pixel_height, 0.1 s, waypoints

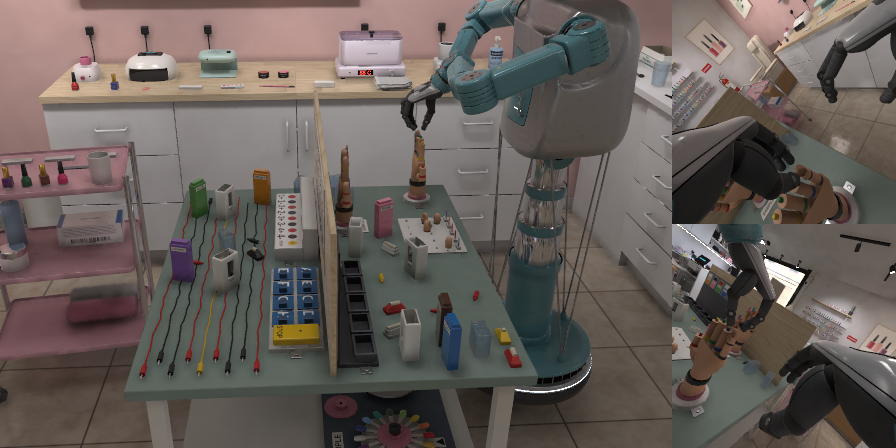R 263 714 2173, -26 89 -38, -82 -41 -40, 58, tips 15 10 124, 21 83 125, 4 83 125. L 252 686 2018, -2 100 -3, 96 1 -27, 13, tips 15 -32 124, 22 -58 124, 3 -61 125. Base. Camera 921, 0 45 89, 100 0 0

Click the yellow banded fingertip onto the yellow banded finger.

R416117207500500500501t500500500i500500500m500499500 L424125255500483500511t500505500i500493500m500494500 B500500500
